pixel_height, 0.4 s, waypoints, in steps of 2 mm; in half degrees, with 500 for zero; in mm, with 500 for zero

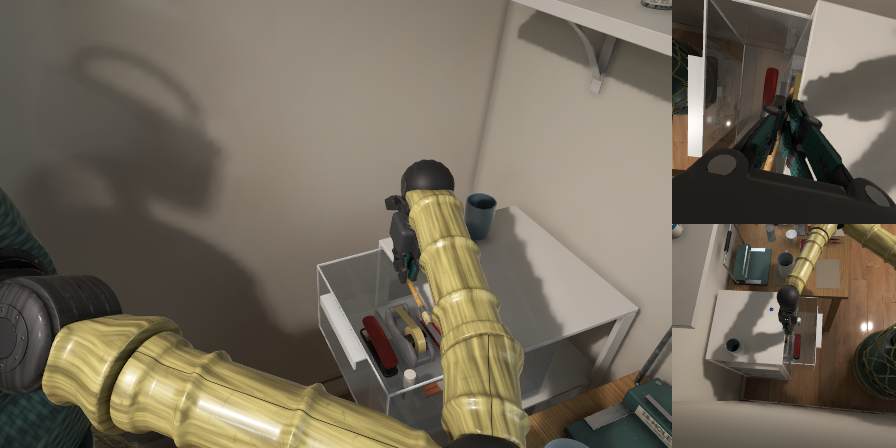R 138 665 736, -5 98 20, 97 0 26, 8. Camera 1605, 0 60 80, 100 0 0

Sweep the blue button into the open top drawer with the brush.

R449222495530491511492
